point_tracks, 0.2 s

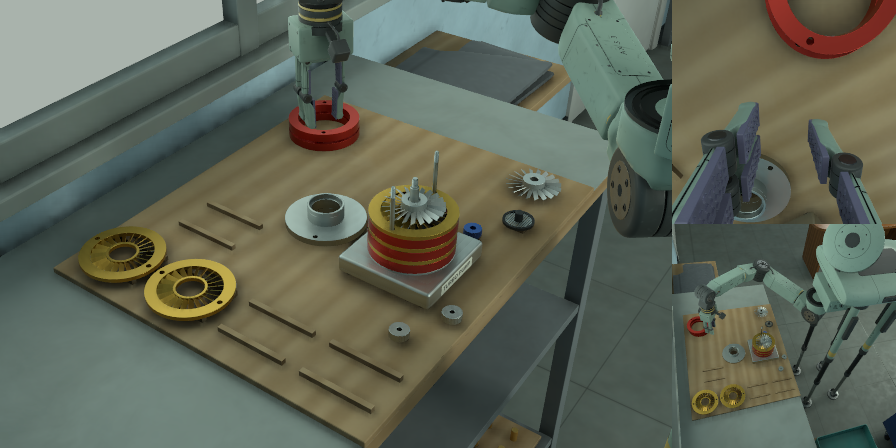R -21 -177 1374, 1 82 58, 93 -22 30, 36. Base. Camera 780, -1 -81 -59
0: (319.9, 34.6, 1.304)
1: (304.3, 111.3, 1.365)
2: (338.2, 104.6, 1.382)
base: (0.000, 0.000, 0.000)

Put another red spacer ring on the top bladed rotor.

0: (303.2, 34.9, 1.360)
1: (289.2, 108.6, 1.421)
2: (321.5, 101.5, 1.440)
